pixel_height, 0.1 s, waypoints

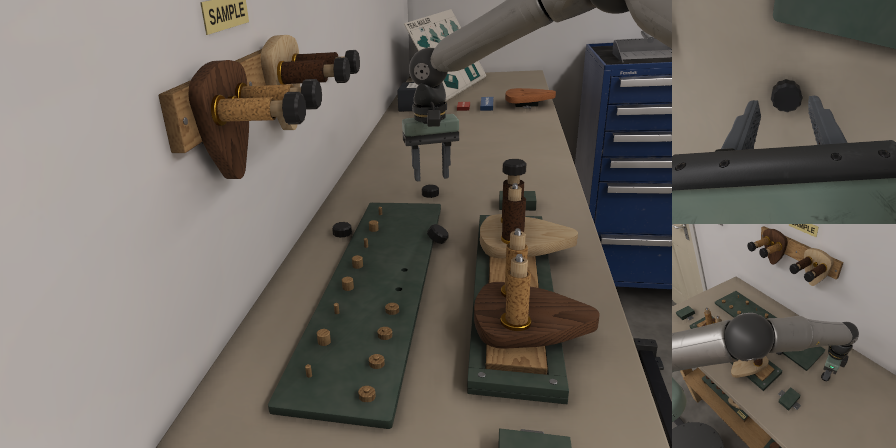R 167 432 1145, 0 100 0, -100 0 -3, 50. Base. Camera 482, -4 42 91, 100 9 0

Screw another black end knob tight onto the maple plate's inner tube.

R430173047500490500500 B500500500
